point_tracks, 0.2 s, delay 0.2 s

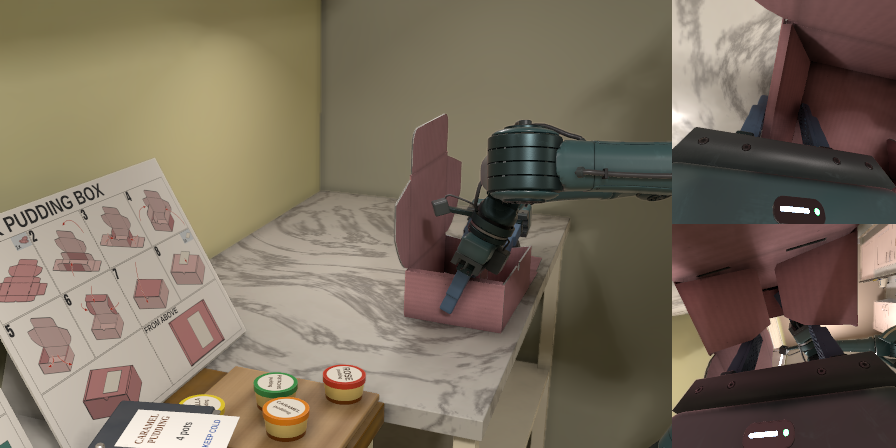R 267 34 1524, -38 48 -79, 92 12 -37, 65. L 188 123 1381, -38 86 33, 40 -17 90, 43. Base. Camera 549, 1 -96 -29
0: (501.3, 210.4, 1.619)
1: (462.3, 238.9, 1.540)
2: (509.5, 245.1, 1.508)
10: (484.9, 235.3, 1.341)
11: (457.3, 294.5, 1.410)
12: (446.6, 304.4, 1.353)
base: (0.000, 0.000, 0.000)

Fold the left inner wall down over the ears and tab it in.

0: (500.1, 215.2, 1.622)
1: (460.8, 244.5, 1.545)
2: (507.4, 251.3, 1.513)
10: (484.0, 240.1, 1.347)
11: (451.5, 300.4, 1.405)
12: (442.3, 306.5, 1.354)
